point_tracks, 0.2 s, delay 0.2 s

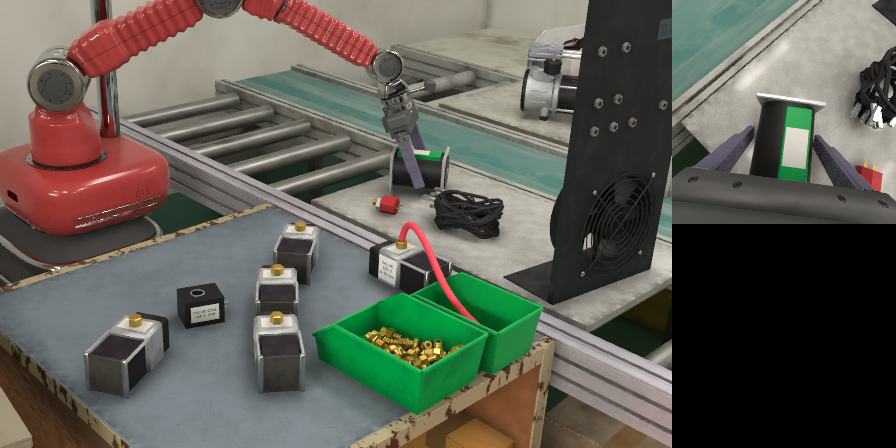R 203 -118 2213, 35 89 31, -22 40 -89, 108. Camera 838, 3 -91 -41
0: (404.7, 126.2, 2.176)
1: (424.8, 163.6, 2.270)
2: (417.1, 182.7, 2.156)

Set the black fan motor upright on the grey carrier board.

0: (397.1, 106.0, 2.160)
1: (418.3, 143.0, 2.264)
2: (408.9, 164.3, 2.132)
